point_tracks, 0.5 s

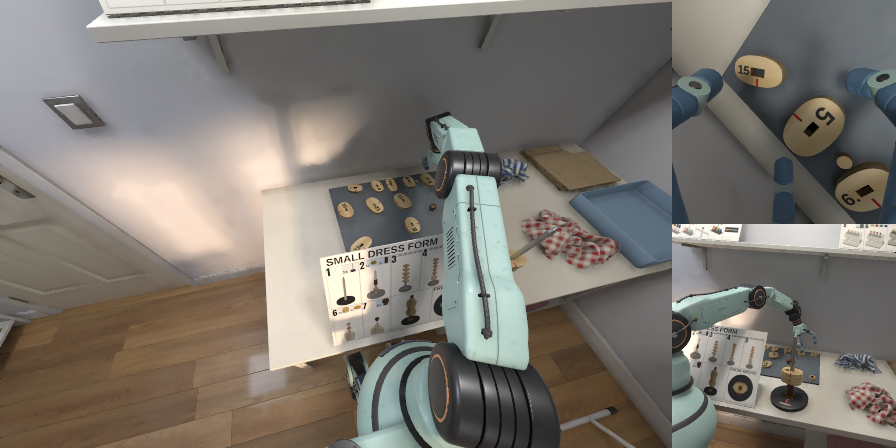R 436 -223 938, 41 37 83, -83 53 16, 97, tips 0 -56 146, 49 28 147, -49 28 147. Base. Camera 725, 0 -57 -82
0: (438.6, 151.5, 0.838)
1: (451.9, 161.7, 0.929)
2: (426.6, 177.7, 0.948)
3: (0.000, -0.056, 0.146)
4: (0.049, 0.028, 0.147)
5: (-0.049, 0.028, 0.147)
base: (0.000, 0.000, 0.000)

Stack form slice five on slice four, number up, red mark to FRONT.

0: (432.9, 152.4, 0.857)
1: (445.5, 159.6, 0.951)
2: (422.5, 177.4, 0.969)
4: (0.049, 0.029, 0.147)
